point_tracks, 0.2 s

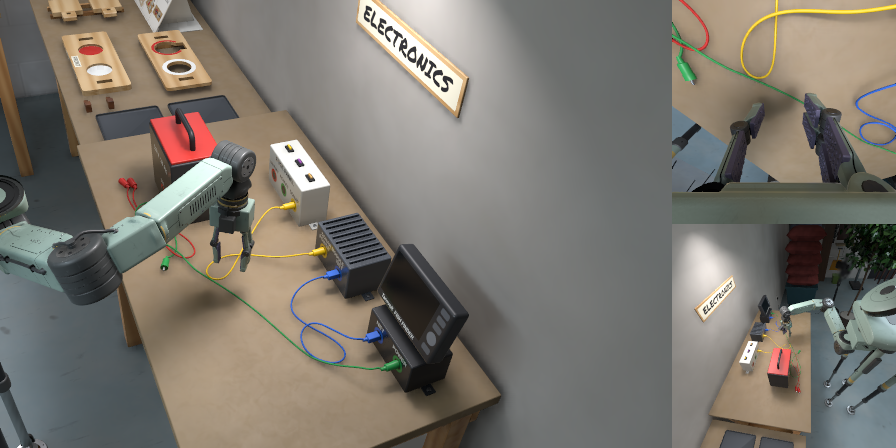R -230 72 1474, -11 80 59, 98 18 -6, 50. Base. Camera 1146, 10 -75 -66
0: (231.3, 211.6, 1.404)
1: (214.7, 253.1, 1.476)
2: (245.9, 258.9, 1.472)
base: (0.000, 0.000, 0.000)

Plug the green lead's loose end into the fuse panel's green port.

0: (231.4, 211.8, 1.404)
1: (214.8, 253.3, 1.476)
2: (246.0, 259.1, 1.472)
base: (-0.009, 0.028, -0.001)
